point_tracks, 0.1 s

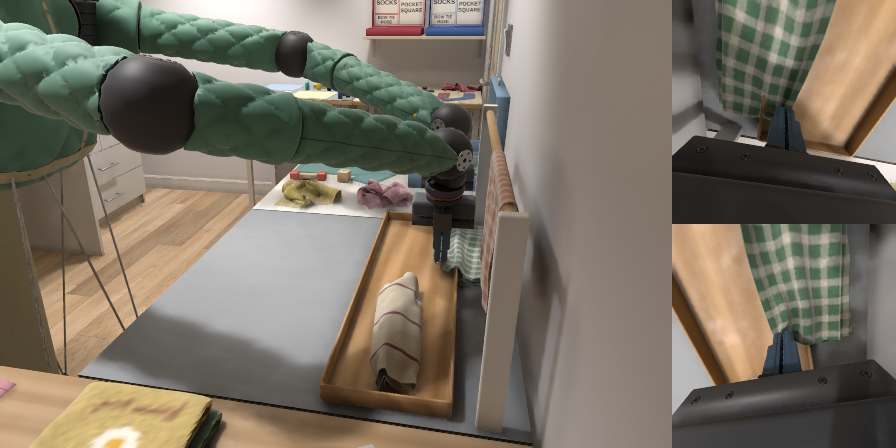R 201 58 1034, 5 86 50, 98 7 -21, 2. L 246 -15 1213, 2 93 37, -98 -6 21, 2. Base. Camera 494, -1 -93 -38
0: (443.1, 197.7, 0.974)
1: (434.1, 252.7, 1.036)
2: (445.6, 253.6, 1.032)
10: (447.2, 164.6, 1.168)
11: (439.3, 215.9, 1.215)
12: (449.2, 216.5, 1.210)
base: (0.000, 0.000, 0.000)

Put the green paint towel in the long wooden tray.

0: (441.1, 185.4, 0.967)
1: (433.9, 241.9, 1.028)
2: (445.2, 242.5, 1.024)
10: (444.8, 153.8, 1.164)
11: (438.3, 206.3, 1.208)
12: (448.7, 206.6, 1.203)
